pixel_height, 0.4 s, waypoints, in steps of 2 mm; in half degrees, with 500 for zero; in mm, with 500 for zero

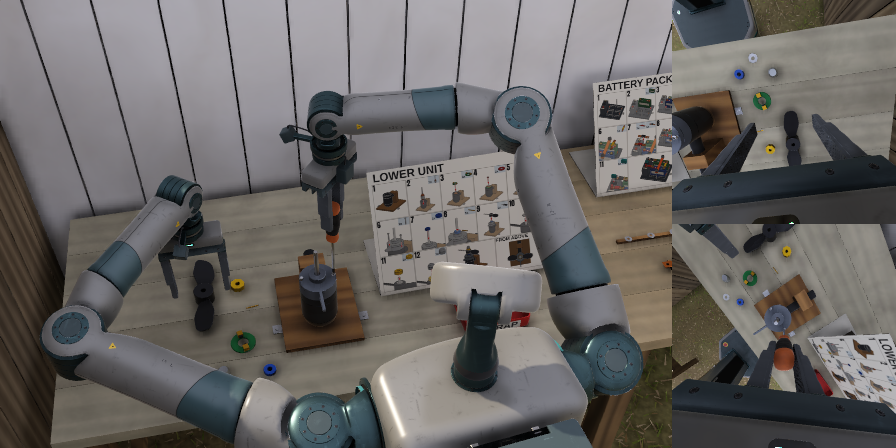R -43 1115 1149, 0 100 0, 51 0 86, 29. L -327 1259 1100, 0 100 0, -98 0 -18, 99. Camera 2287, -2 70 71, 100 3 0

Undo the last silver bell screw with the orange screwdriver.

R330218586500567500471 L200286514
